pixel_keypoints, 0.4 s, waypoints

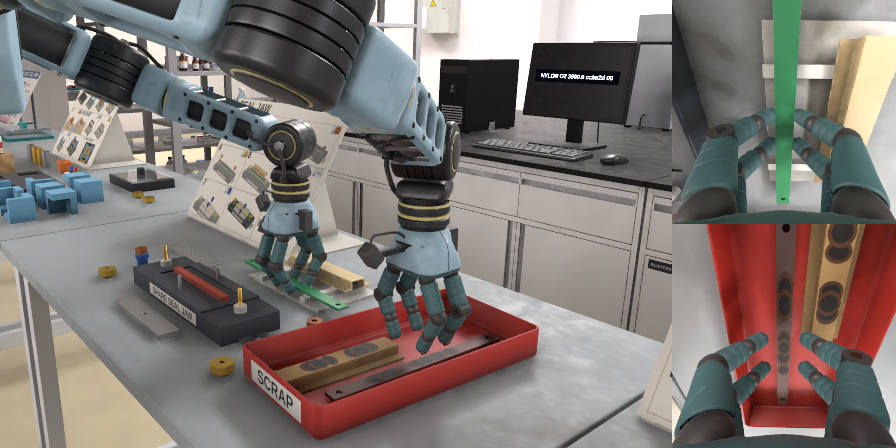R 102 130 773, 1 96 27, -60 -21 77, 32, tips 19 -24 131, 19 24 131, -19 24 131, -19 -23 131. L -72 89 1027, -1 96 26, 78 -16 60, 15, tips 18 16 130, 19 -15 130, -19 -15 131, -19 16 131. Base. Camera 1232, 0 -96 -27

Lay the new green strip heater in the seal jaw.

R548431494571580513528568493t500500501i500500500m500500501r500499500 L452456494459564490448567498t500490496i500516493m500518492r500483493 B500500500
